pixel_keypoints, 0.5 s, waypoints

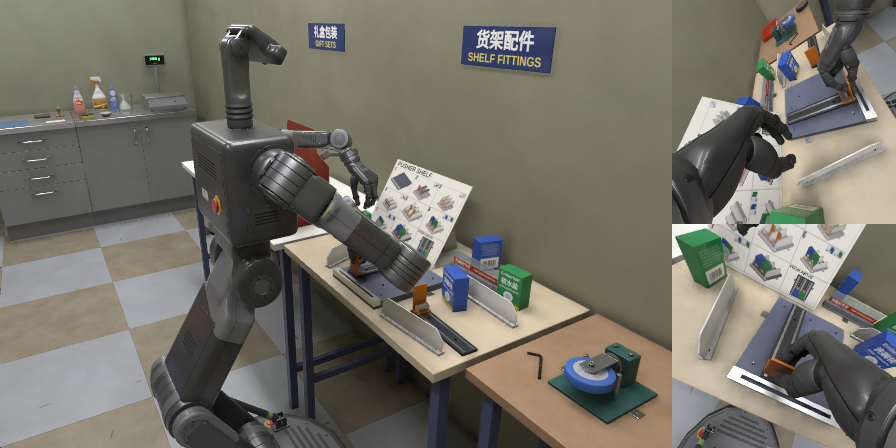R 62 112 1606, -22 82 52, 86 -8 50, 0, tips 15 39 123, 22 51 124, 6 52 124, -10 43 56, -22 42 51. L 89 -69 1750, 2 93 37, -74 -23 63, 22, tips 15 -28 124, 24 -65 125, 6 -65 125, -10 -40 66, -22 -39 60. Base. Camera 786, -2 -93 -37

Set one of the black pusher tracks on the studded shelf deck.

R529508502t503526487i498489495m499492496r500500500l501499501 L525416500520465502531470498t500500500i500500500m500500500r500500499l500500499 B500500500
